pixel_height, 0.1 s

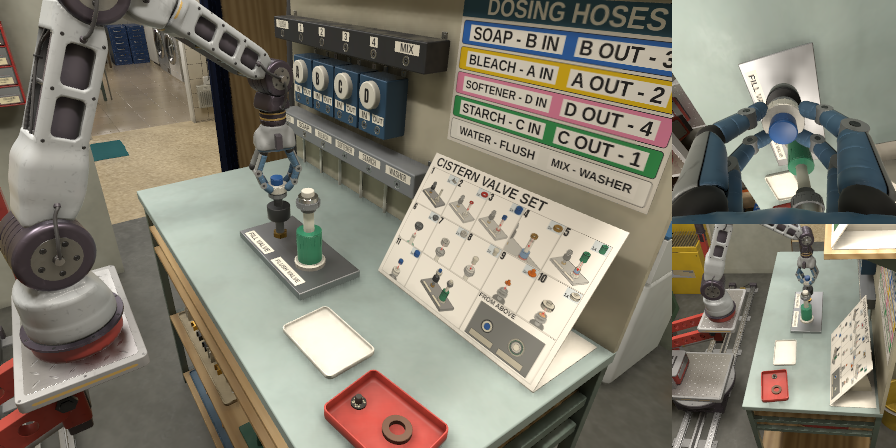R -141 453 1006, 0 100 -1, 94 0 34, 33, tips 19 -25 146, 18 24 146, -18 20 146, -18 -22 146. Camera 621, 0 49 87, 100 0 0

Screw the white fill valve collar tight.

R276182169501563500486t499514496i500482494m500484494r500517494
